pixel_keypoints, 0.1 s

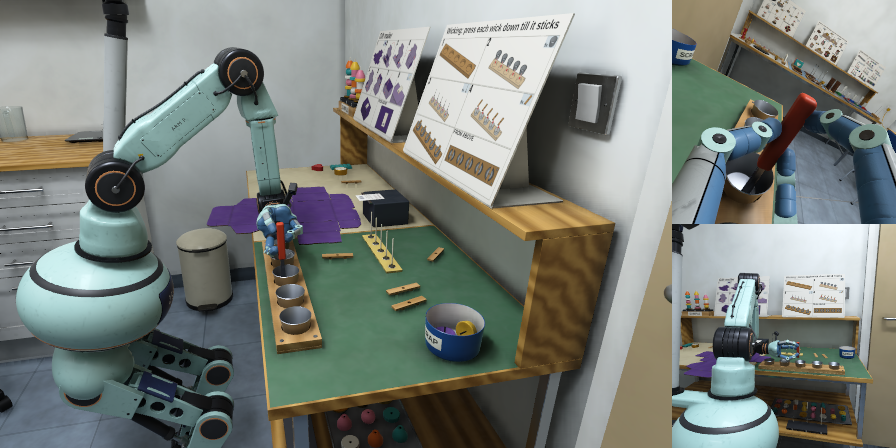R -119 31 969, 21 34 -92, -98 10 -19, 27, tips 0 -11 147, 22 15 148, -22 15 148. Base. Camera 503, -1 -93 -38

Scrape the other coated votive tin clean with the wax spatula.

R440487497452512495437514498t500518488i494486496m504485496 B500500500
